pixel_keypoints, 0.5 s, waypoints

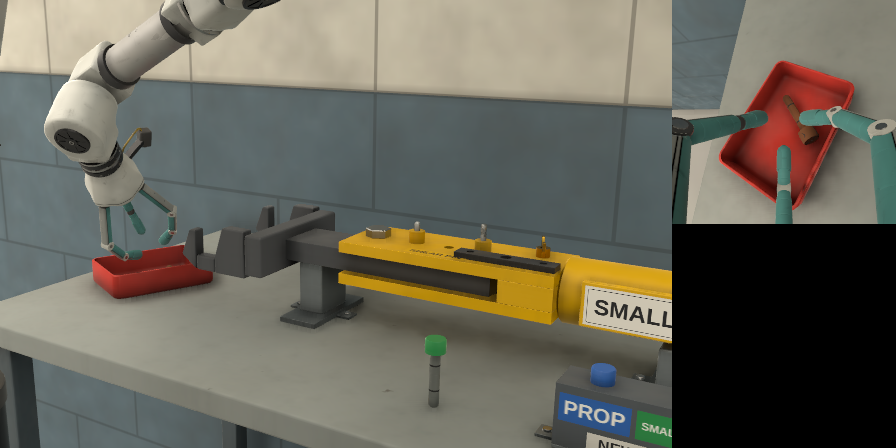R -305 26 1311, 11 56 82, 51 68 -53, 37, tips 0 -25 199, 22 13 199, -22 12 200. Base. Camera 420, 1 -97 -24

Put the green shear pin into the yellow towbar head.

R290371459308427463323466459t500499500i501500500m499501500 B500500500
